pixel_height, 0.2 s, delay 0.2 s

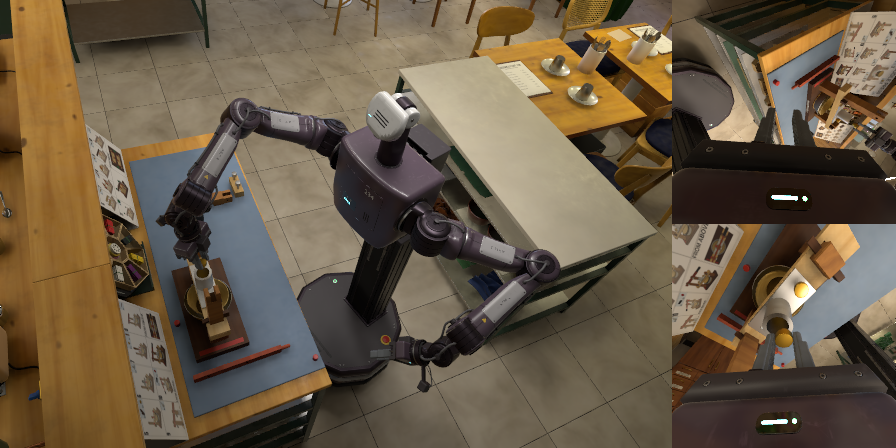R -234 1203 748, 19 98 -7, 33 1 94, 24. L 291 1278 520, -69 70 19, -72 -68 -13, 23. Base. Camera 1490, 11 79 61, 99 -13 0

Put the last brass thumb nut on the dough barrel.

R202263287501500501476 L378358208501500501500 B515560501
